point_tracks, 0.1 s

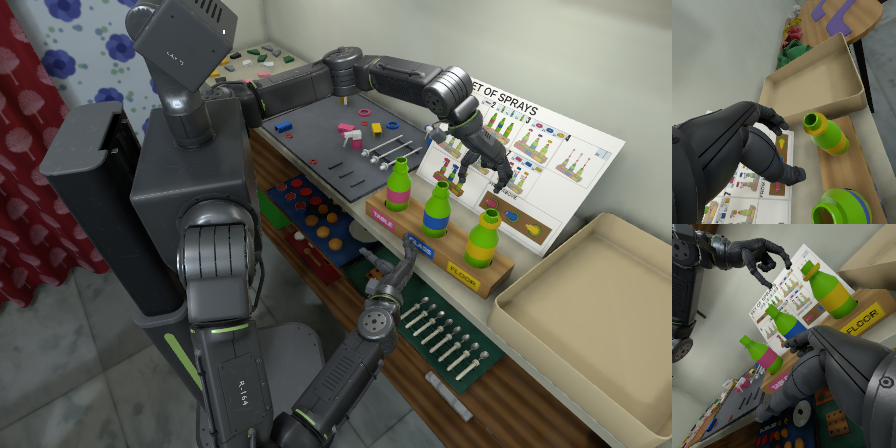R 106 45 841, -34 -66 67, 94 -27 21, 81, tips 13 -10 103, 18 89 104, 3 90 105, -11 90 102, -24 88 86. L 295 -85 805, 5 71 70, -91 -25 32, 56, tips 12 -5 104, 20 -73 105, 6 -73 105, -8 -34 54, -18 -33 48. Base. Camera 1569, -4 -70 -71
0: (410.8, 287.2, 0.760)
1: (362.6, 250.8, 0.830)
2: (405.6, 237.6, 0.851)
3: (0.013, -0.010, 0.103)
4: (0.018, 0.089, 0.104)
5: (0.003, 0.090, 0.105)
6: (-0.011, 0.090, 0.102)
7: (-0.024, 0.088, 0.086)
10: (493.1, 130.2, 0.721)
11: (460.5, 177.6, 0.817)
12: (498.7, 185.8, 0.793)
13: (0.012, -0.005, 0.104)
14: (0.020, -0.073, 0.105)
15: (0.006, -0.073, 0.105)
16: (-0.008, -0.034, 0.054)
17: (-0.018, -0.033, 0.048)
base: (0.000, 0.000, 0.000)

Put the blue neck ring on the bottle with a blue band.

0: (410.9, 287.1, 0.760)
1: (362.7, 250.6, 0.830)
2: (405.6, 237.4, 0.851)
10: (471.8, 118.5, 0.774)
11: (442.6, 165.8, 0.866)
12: (478.6, 170.0, 0.850)
13: (0.012, -0.004, 0.104)
16: (-0.008, -0.033, 0.054)
